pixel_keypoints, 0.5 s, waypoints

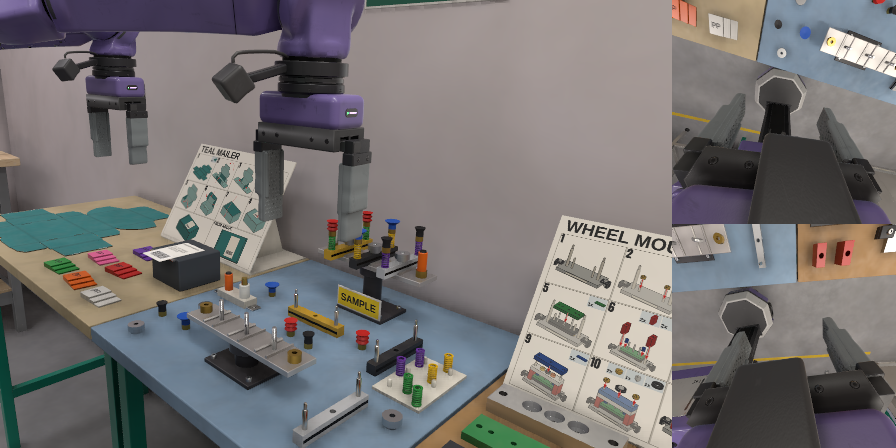R -28 -7 537, -4 96 27, 80 19 -57, 94. L -361 -119 881, -4 96 27, 80 19 -57, 94. Base. Camera 477, 4 -96 -27

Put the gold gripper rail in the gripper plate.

R474308501 L279282500 B537499482
